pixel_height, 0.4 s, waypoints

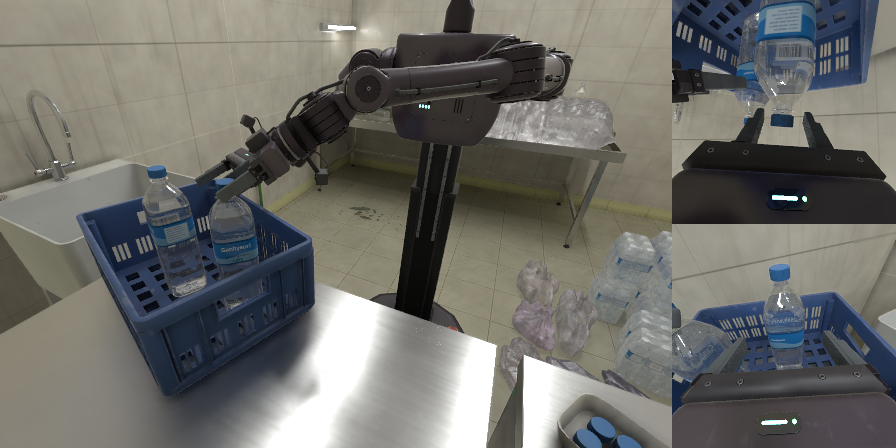R -267 295 656, -73 34 -59, -63 0 78, 110. L -188 236 536, -82 56 -11, 13 0 -99, 56. Camera 533, 1 50 87, 100 -1 0

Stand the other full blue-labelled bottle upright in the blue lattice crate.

R211188238500500500500 L262159343
